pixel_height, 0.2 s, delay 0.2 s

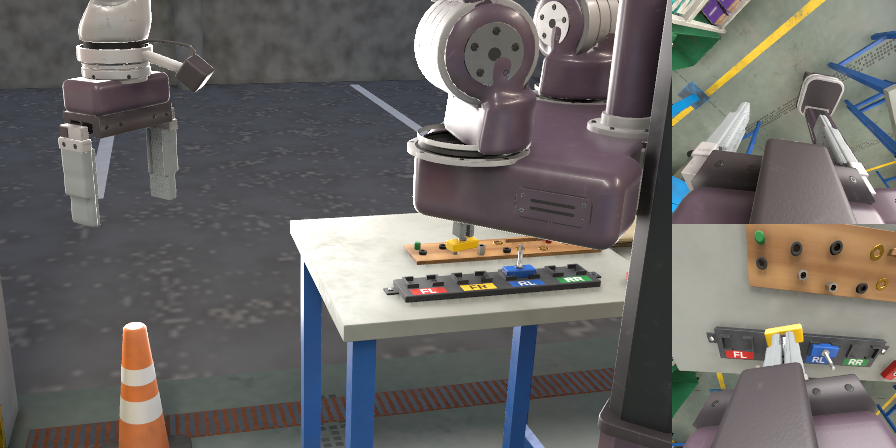R 234 474 1346, 0 100 1, 88 -1 48, 7. L -208 242 767, 0 100 0, 53 0 85, 94. Base. Camera 562, 0 33 94, 100 -1 0

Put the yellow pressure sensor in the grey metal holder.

R471245076499531501493 L125198320500500500500 B500500500
